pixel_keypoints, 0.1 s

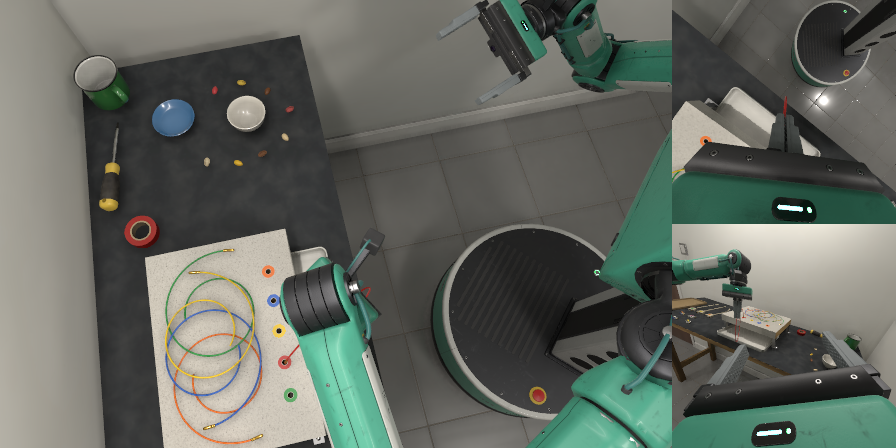R 205 -253 796, -83 55 -11, -54 -84 -7, 110. L 29 112 784, 23 12 97, 67 70 -25, 1. Camera 1746, 0 -32 -95

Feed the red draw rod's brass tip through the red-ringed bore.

R685206500648314500605210500 L497609504519612504512600503
